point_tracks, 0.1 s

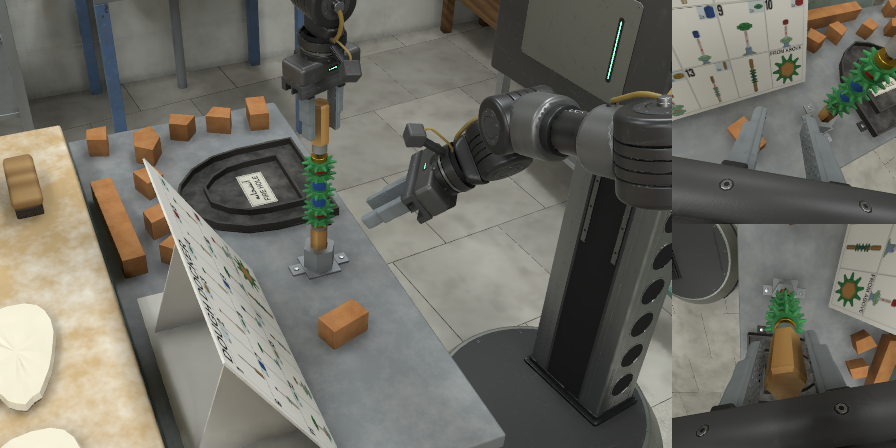R -22 -147 1318, -2 78 62, -75 40 -52, 38. L 55 -20 1267, -77 40 51, 19 -61 77, 34. Base. Camera 985, 2 -78 -62
0: (320.8, 52.1, 1.243)
1: (334.9, 118.0, 1.333)
2: (305.2, 131.3, 1.303)
10: (442.5, 173.7, 1.206)
11: (376.3, 198.2, 1.287)
12: (370.3, 220.6, 1.246)
base: (0.000, 0.000, 0.000)

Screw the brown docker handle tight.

0: (319.9, 51.6, 1.245)
1: (324.9, 118.0, 1.333)
2: (313.7, 130.2, 1.306)
10: (441.6, 172.3, 1.207)
11: (375.6, 197.1, 1.288)
12: (369.7, 219.4, 1.247)
